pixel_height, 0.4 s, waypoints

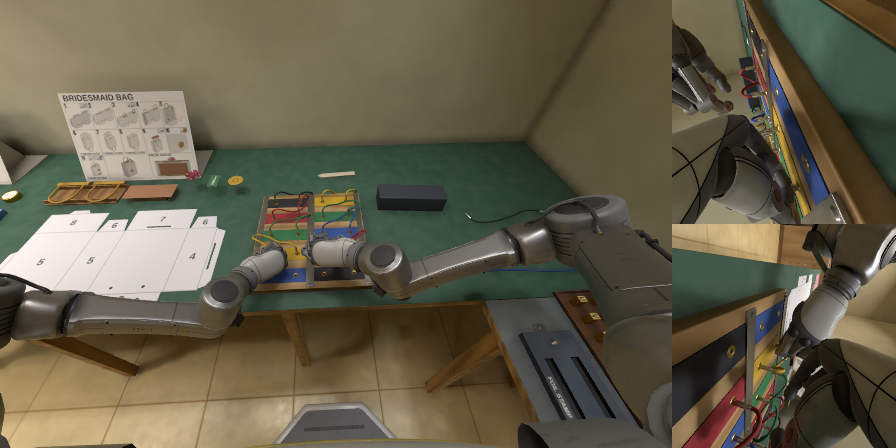R -35 547 420, -17 48 86, -98 0 -19, 20, tips 16 25 122, 17 76 124, 6 47 80, -11 44 71. L -190 594 420, -32 47 82, -93 0 -37, 0, tips 18 -42 123, 20 -57 124, 7 -49 68, -11 -46 60. Base. Head -2 49. Camera 630, 0 75 66, 100 0 0

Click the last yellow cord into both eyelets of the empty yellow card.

R322240082500500500499t500500500i500500500m500500500r500500500 L268251032497500499500t500496499i501504498m500501501r500500500 B500500500
